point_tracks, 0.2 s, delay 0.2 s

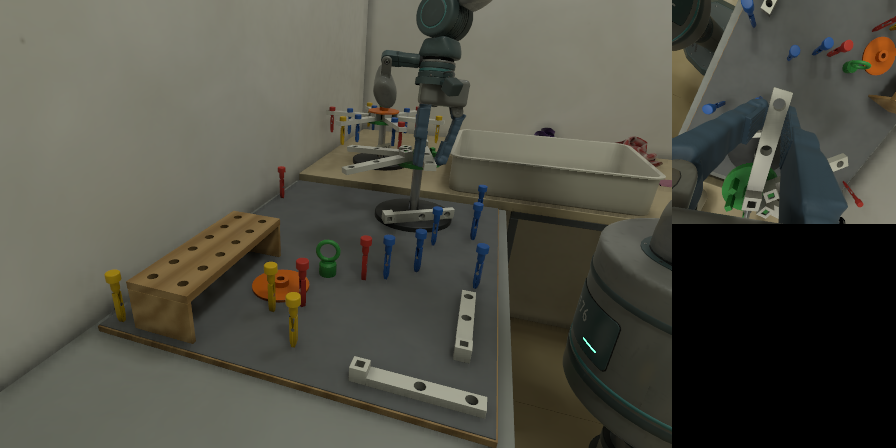R 163 -120 806, -10 96 25, -99 -12 4, 21. Base. Camera 409, 3 -91 -41
0: (431.9, 93.0, 0.776)
1: (432.6, 160.5, 0.805)
2: (410.8, 158.1, 0.807)
base: (0.000, 0.000, 0.000)

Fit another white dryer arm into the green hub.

0: (429.9, 103.1, 0.784)
1: (427.3, 169.3, 0.813)
2: (412.2, 167.5, 0.815)
